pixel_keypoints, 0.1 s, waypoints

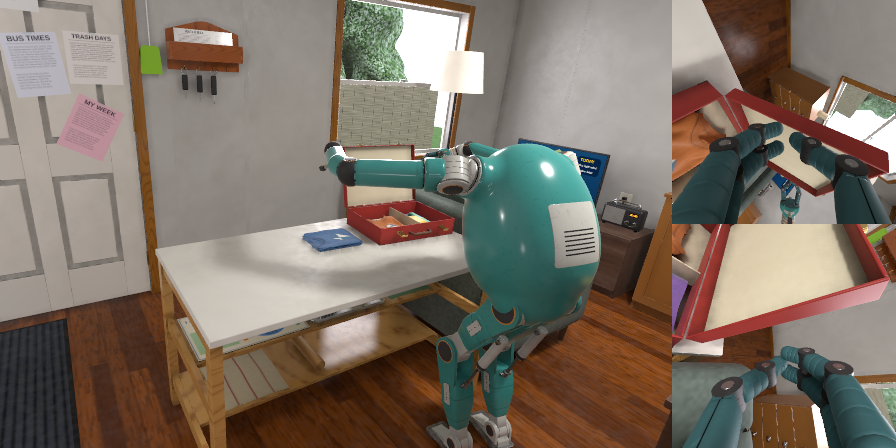R 443 -301 2171, -87 28 40, -22 -96 19, 0, tips 0 -5 145, 12 5 146, -12 3 146. L 30 -224 1895, 17 27 95, -23 -92 31, 5, tips 0 14 145, 12 -9 146, -12 -7 147. Base. Camera 684, 6 -94 -34

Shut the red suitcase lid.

R608398500586413500585408500t500503499i500499500m500498499 L495402512500415511500418514t500494500i500504500m500502500 B500500500
